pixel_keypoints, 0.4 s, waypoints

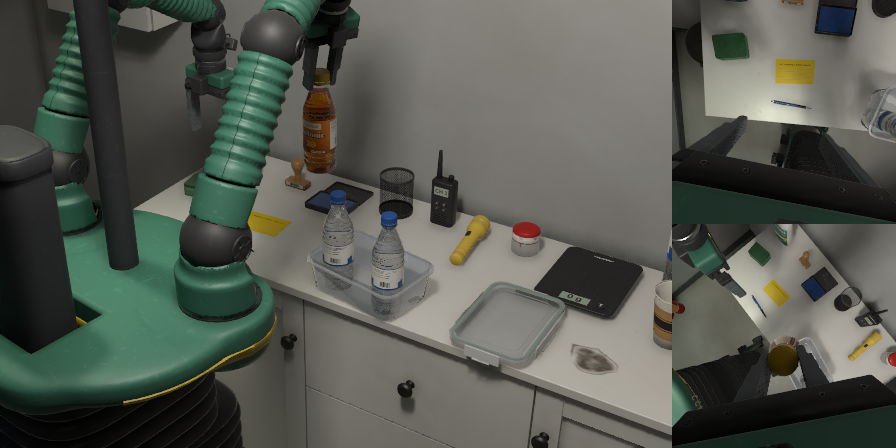R -32 -277 1897, -14 73 67, 84 -27 46, 39. L -257 -197 2110, 0 87 50, 77 32 -56, 110. Camera 1161, 0 -86 -50

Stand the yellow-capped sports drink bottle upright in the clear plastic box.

R557228479538312482547308474 L376283499401374499359350499
